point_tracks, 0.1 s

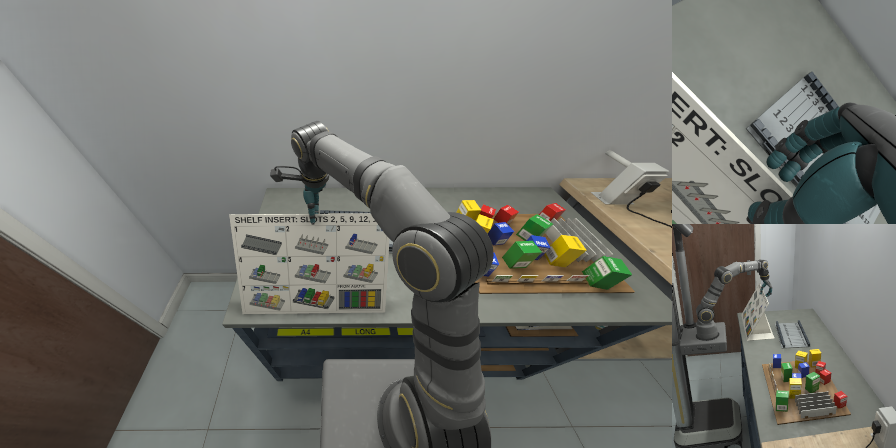R -60 -18 615, 1 94 34, -2 -34 94, 26, tips 12 19 105, 20 58 105, 5 59 105. Base. Head 0 46. Camera 683, 0 -70 -72
0: (309.9, 169.9, 0.574)
1: (311.5, 219.1, 0.593)
2: (312.8, 213.6, 0.637)
3: (0.012, 0.019, 0.105)
4: (0.020, 0.058, 0.105)
5: (0.005, 0.059, 0.105)
base: (0.000, 0.000, 0.000)
head: (0.000, 0.801)

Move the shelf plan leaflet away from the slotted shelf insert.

0: (310.0, 170.7, 0.575)
1: (311.5, 219.8, 0.593)
2: (312.8, 214.3, 0.637)
3: (0.012, 0.020, 0.105)
